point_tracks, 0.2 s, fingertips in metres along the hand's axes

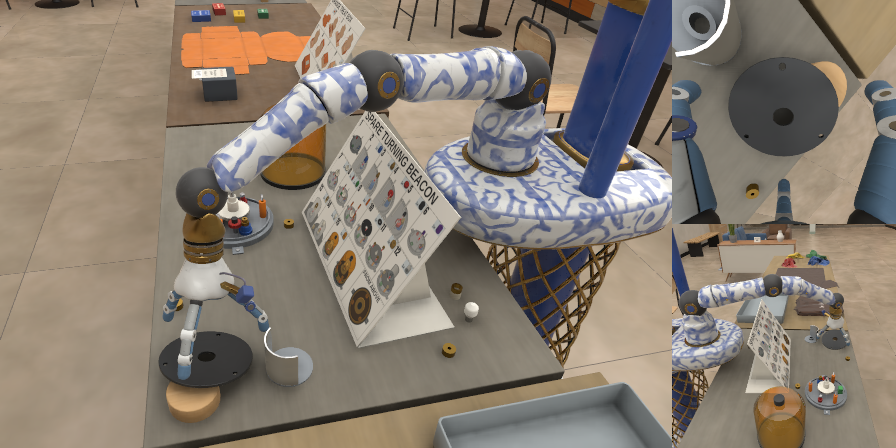R -213 189 838, -6 94 34, -91 9 -41, 142, tips 0 -97 137, 83 48 138, -84 48 137. Base. Camera 722, 4 -80 -60
0: (203.3, 272.2, 0.797)
1: (253.2, 330.0, 0.871)
2: (153.0, 347.7, 0.805)
3 thumb: (0.000, -0.097, 0.137)
4 index: (0.083, 0.048, 0.138)
5 middle: (-0.084, 0.048, 0.137)
base: (0.000, 0.000, 0.000)

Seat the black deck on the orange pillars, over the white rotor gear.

0: (203.5, 273.3, 0.798)
1: (253.4, 330.9, 0.872)
2: (153.2, 348.7, 0.806)
3 thumb: (0.000, -0.093, 0.139)
4 index: (0.080, 0.046, 0.140)
5 middle: (-0.079, 0.045, 0.141)
